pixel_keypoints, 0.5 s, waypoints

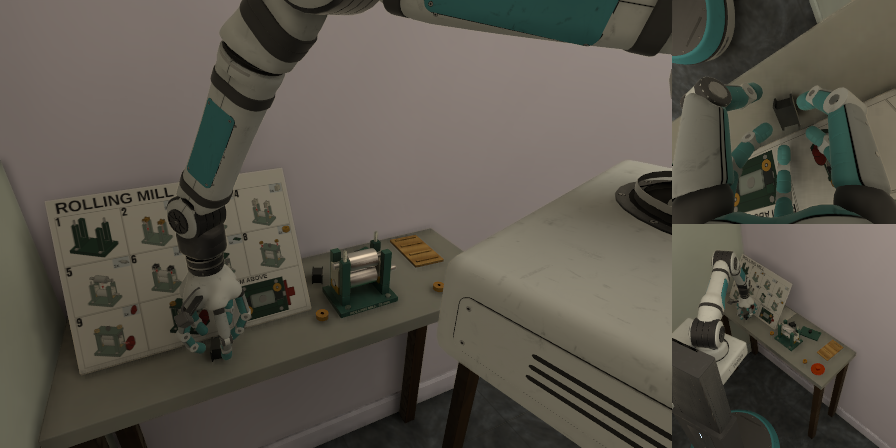R -218 205 730, 0 89 46, -50 -40 77, 71, tips 0 -51 146, 35 -11 147, 21 30 147, -25 35 147, -21 -7 147. Base. Camera 1364, 0 -89 -46

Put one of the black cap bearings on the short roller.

R375597513391699509377651514t500500500i500500500m500500500r500500500l500500500 B500500500
